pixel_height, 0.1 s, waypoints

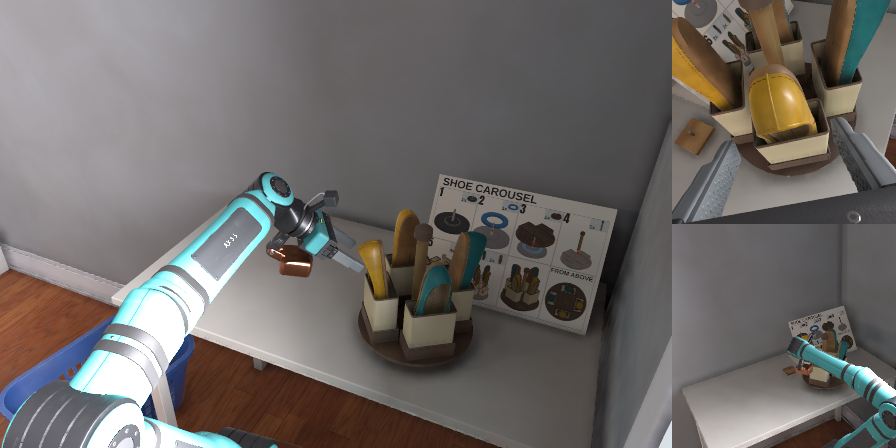R 36 676 955, 75 65 12, 17 -1 -99, 75. Camera 925, 0 53 85, 100 0 0

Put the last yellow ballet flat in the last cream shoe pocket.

R336221331500500501500
